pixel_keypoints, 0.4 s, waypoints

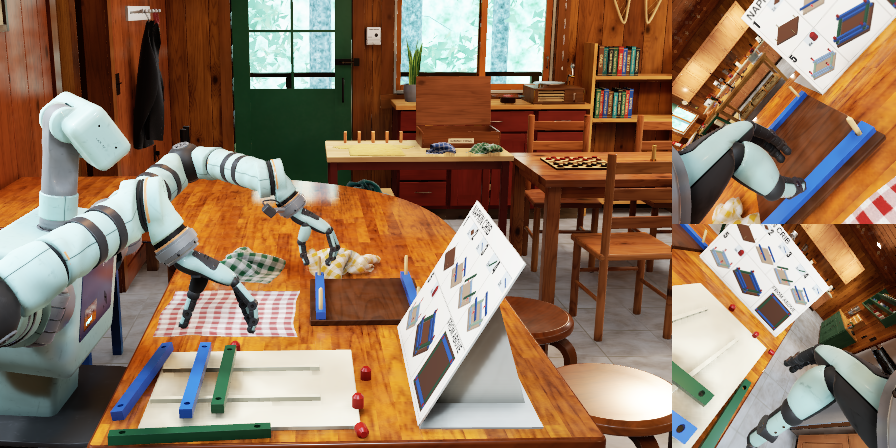R -173 144 1250, -1 97 23, 100 2 -3, 81, tips 13 -10 103, 18 89 104, 3 90 105. L -40 77 1824, 1 97 24, -100 1 -1, 32, tips 13 -17 105, 18 -62 105, 3 -62 106. Base. Camera 1626, 0 -97 -24

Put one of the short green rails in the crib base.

R380528500348644500416648500 L452489415438577416469576417t500500500i500500500m500500500 B500500500
